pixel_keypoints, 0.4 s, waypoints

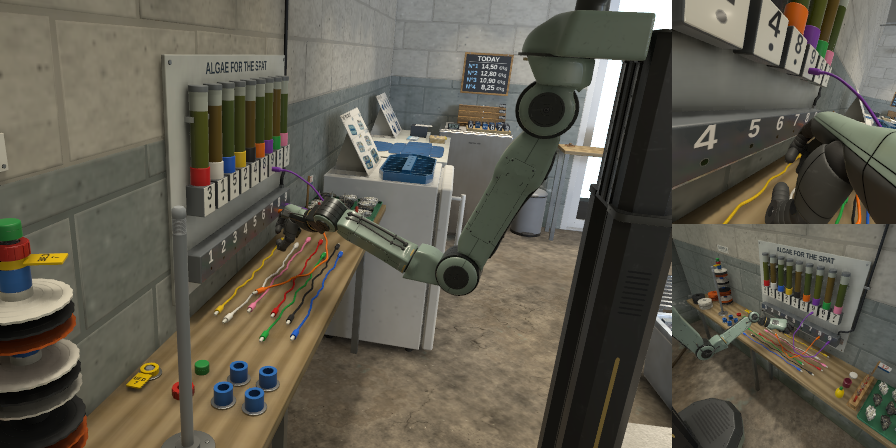R -168 44 1540, -54 67 50, -12 -65 75, 18, tips 22 30 128, 23 82 130, 8 52 89, -13 48 79. Camera 1400, 5 -95 -31

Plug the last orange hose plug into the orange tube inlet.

R456499489436557463432550459t500500500i500500501m500500500r500500500
